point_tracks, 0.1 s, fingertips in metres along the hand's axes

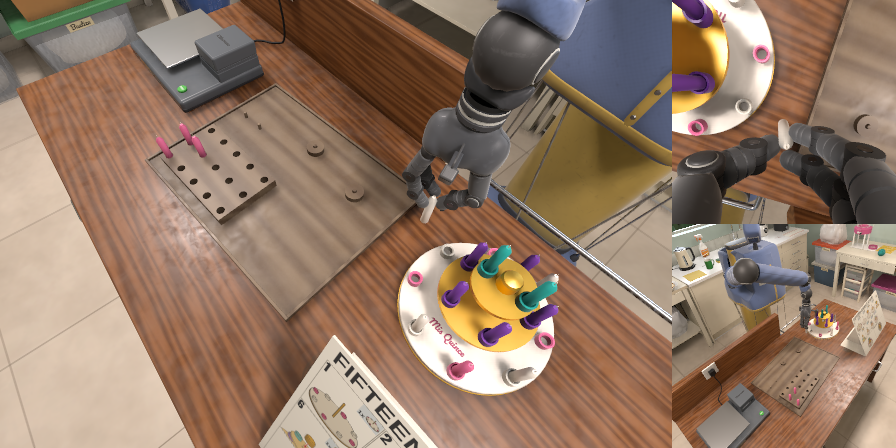R 168 -46 565, -4 49 87, -83 -50 24, 3, tips 0 -15 176, 15 14 178, -15 7 176. Camera 594, 0 -50 -86
0: (460.8, 146.9, 0.460)
1: (441.1, 198.8, 0.562)
2: (428.9, 192.4, 0.568)
3 thumb: (0.000, -0.015, 0.176)
4 index: (0.015, 0.014, 0.178)
5 middle: (-0.015, 0.007, 0.176)

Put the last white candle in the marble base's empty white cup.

0: (493.1, 159.5, 0.451)
1: (466.5, 209.0, 0.554)
2: (454.9, 204.2, 0.558)
3 thumb: (0.000, -0.010, 0.174)
4 index: (0.015, 0.008, 0.176)
5 middle: (-0.015, 0.007, 0.177)
